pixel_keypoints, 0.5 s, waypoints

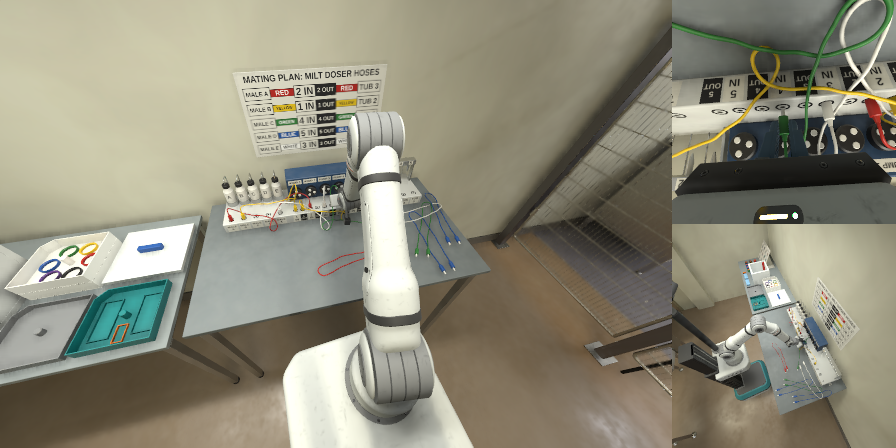R 14 -112 1005, -17 -11 98, -97 16 -15, 13. Base. Head -17 47. Camera 747, 0 -68 -73

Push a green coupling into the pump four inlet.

R508465511504465508500465510 B500500500 E500499
